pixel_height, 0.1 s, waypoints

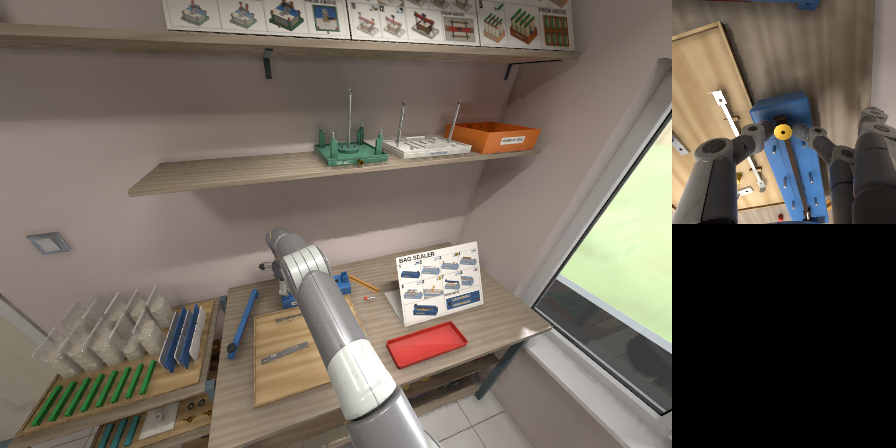R -224 797 718, 0 100 0, 0 0 100, 23, tips 0 -25 175, 30 107 171, 0 21 177, -30 110 168. Base. Camera 886, 0 53 85, 100 0 0

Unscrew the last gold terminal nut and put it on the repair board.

R286287088500536501481t500511497i500514489m500485495r500508494 B500500501
